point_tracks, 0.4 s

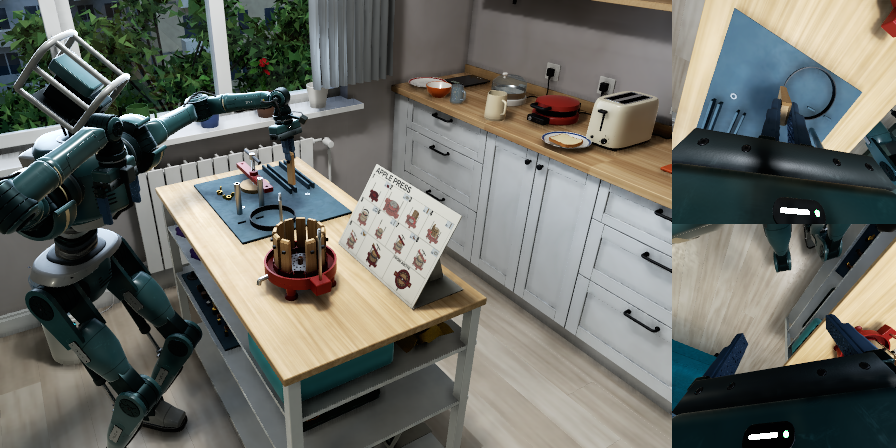R -528 -39 1383, 0 87 49, 26 -47 84, 110. L -163 -241 1988, 14 91 38, -69 37 -63, 11. Base. Camera 1000, -1 -87 -49
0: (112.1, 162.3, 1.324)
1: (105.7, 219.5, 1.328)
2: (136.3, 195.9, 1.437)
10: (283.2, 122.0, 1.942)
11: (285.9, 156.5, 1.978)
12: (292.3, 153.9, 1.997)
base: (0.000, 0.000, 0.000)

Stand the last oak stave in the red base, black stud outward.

0: (112.0, 162.3, 1.324)
1: (105.7, 219.5, 1.328)
2: (136.2, 195.8, 1.437)
10: (283.0, 123.1, 1.837)
11: (288.0, 158.8, 1.877)
12: (291.7, 156.8, 1.892)
